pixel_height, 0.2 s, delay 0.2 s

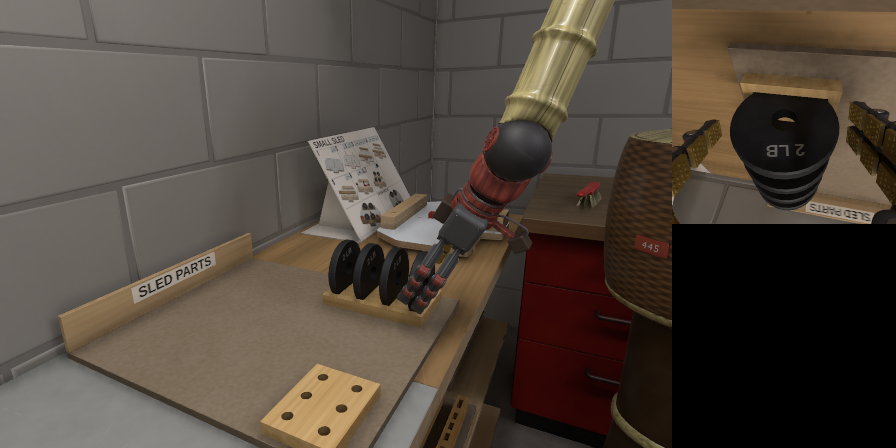R 142 320 688, -35 85 39, -48 19 -85, 128. Base. Camera 390, -1 29 96, 100 3 0

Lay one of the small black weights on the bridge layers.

R421282066500500500500 B500500500
